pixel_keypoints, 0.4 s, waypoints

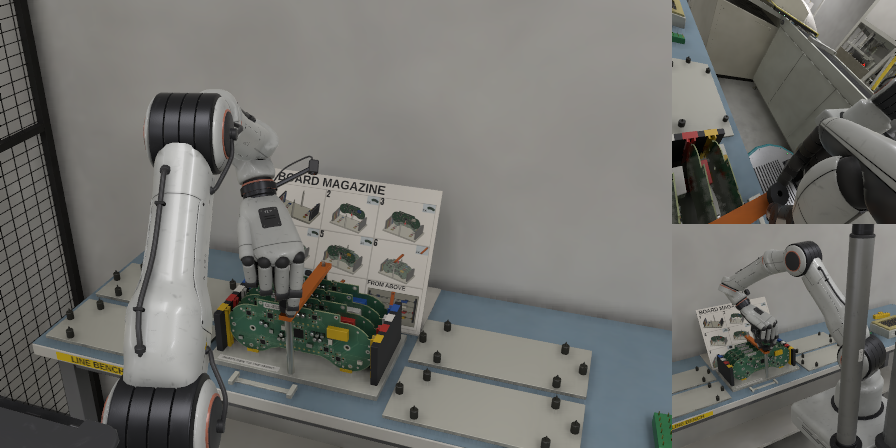R -88 139 1388, 3 89 45, 29 42 -86, 11, tips 20 43 176, 22 89 178, 9 61 92, -14 58 82, -30 58 74. Base. Camera 920, -1 -89 -45

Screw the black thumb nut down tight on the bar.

R449526501454610497449618504t502505498i500495498m500502498r500501498l500500499
